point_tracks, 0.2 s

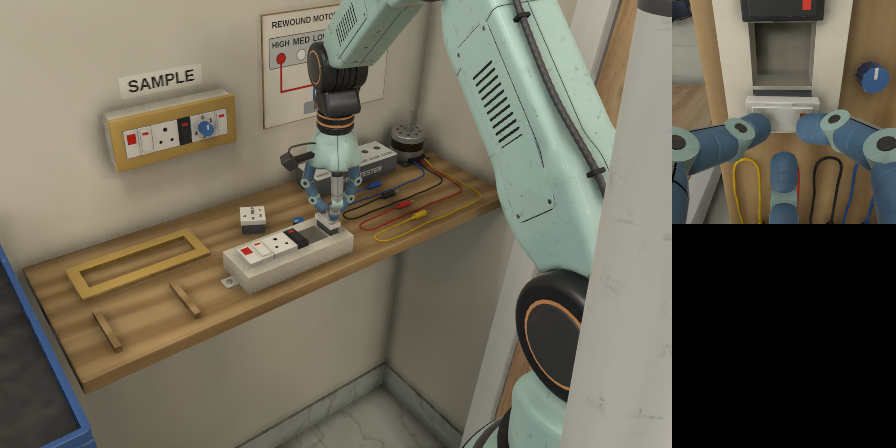R -6 -29 1024, -3 83 56, -13 -55 82, 19, tips 0 -18 146, 15 9 146, -15 9 147. Base. Camera 1470, 5 -83 -56
0: (333.6, 143.5, 0.957)
1: (332.9, 212.4, 1.008)
2: (330.0, 200.2, 1.040)
3: (0.000, -0.018, 0.146)
4: (0.015, 0.009, 0.146)
5: (-0.015, 0.009, 0.147)
base: (0.000, 0.000, 0.000)

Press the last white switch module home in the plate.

0: (333.3, 151.1, 0.964)
1: (332.7, 219.2, 1.014)
2: (329.7, 206.8, 1.047)
4: (0.015, 0.009, 0.147)
5: (-0.016, 0.009, 0.147)
